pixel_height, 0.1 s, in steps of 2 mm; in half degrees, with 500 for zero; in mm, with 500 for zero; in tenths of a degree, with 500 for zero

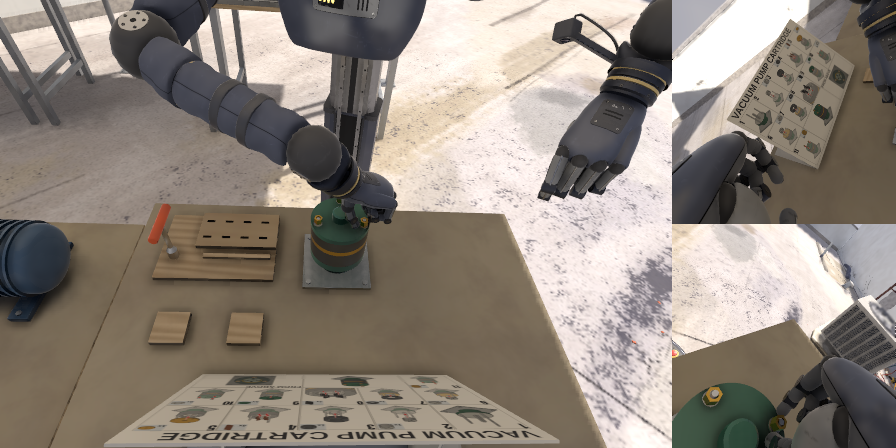R 81 494 450, 2 100 2, 90 -3 44, 8, tips 15 31 124, 15 64 126, 7 43 74, -10 40 66, -21 39 59. L 324 340 381, -1 100 -1, 62 1 78, 15, tips 17 -26 106, 17 -68 108, 7 -44 74, -10 -40 66, -21 -39 59. Base. Camera 1490, 5 75 66, 100 -6 0

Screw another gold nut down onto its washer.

R363218498500454500501t500500500i500500500m500500499r500500500l500500500 L547189575500500500501t500501501i500500500m500500500r500501500l500500500
